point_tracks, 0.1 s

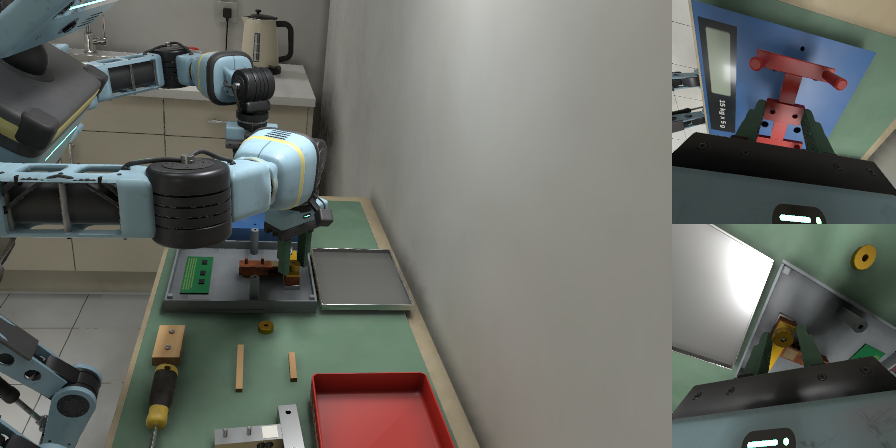R -79 72 1035, -10 89 44, -68 27 -69, 36. L -192 -106 1271, -9 90 44, 99 2 15, 50. Base. Camera 1393, 9 -90 -43
0: (296.6, 203.1, 0.982)
1: (302.9, 257.7, 1.054)
2: (280.9, 267.1, 1.016)
10: (251.2, 124.6, 1.219)
11: (265.5, 176.8, 1.276)
12: (234.3, 175.7, 1.266)
base: (0.000, 0.000, 0.000)

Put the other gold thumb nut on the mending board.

0: (296.2, 202.6, 0.982)
1: (306.7, 260.8, 1.043)
2: (277.2, 262.9, 1.027)
10: (251.2, 124.4, 1.219)
11: (263.3, 176.5, 1.275)
12: (236.5, 175.6, 1.266)
